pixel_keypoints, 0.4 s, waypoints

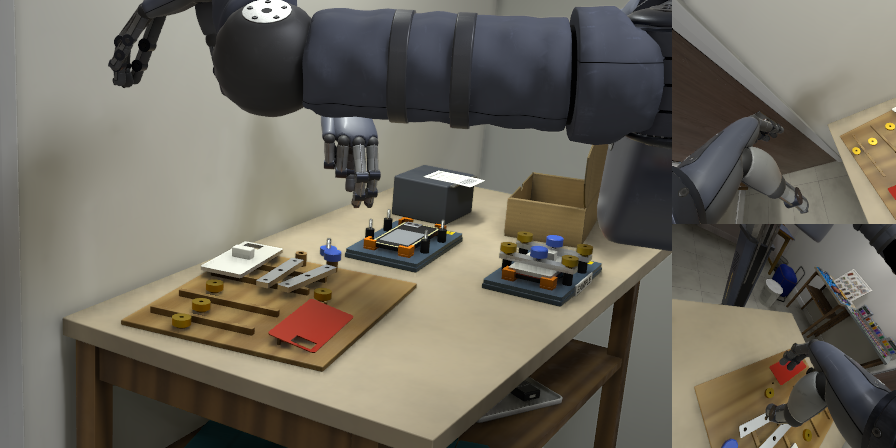R 29 -48 1596, -6 96 29, 21 30 -93, 62, tips 15 8 124, 24 85 125, 6 85 125, -10 40 66, -21 39 60. L -177 -162 1262, -6 96 29, 95 14 -28, 96, tips 15 12 123, 21 -106 124, 4 -106 125, -13 -107 122, -28 -104 102. Base. Camera 578, 6 -96 -29

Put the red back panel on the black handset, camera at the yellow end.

R518314467498425473524456468t500494500i500507500m500506500r500500500l500500500 L345132500 B500500500
